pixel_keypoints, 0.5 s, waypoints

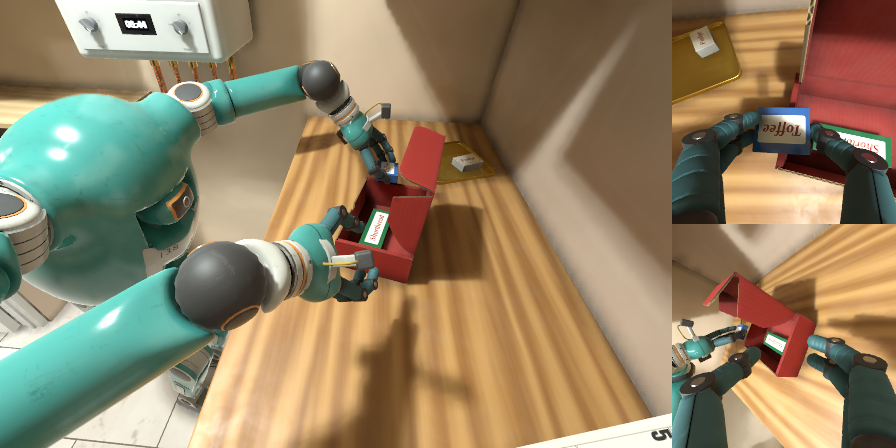R 36 39 460, 56 -5 83, 17 98 -5, 51, tips 0 -35 145, 12 34 146, -12 33 146. L 114 -128 722, 61 61 52, -16 73 -67, 52, tips 0 35 145, 12 -32 146, -12 -37 147. Base. Camera 492, 1 -75 -66

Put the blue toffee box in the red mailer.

R472557500520501500528577499t500500500i500500500m500500500 L515391408544472411549445400t500489498i500505499m500513498 B500500500
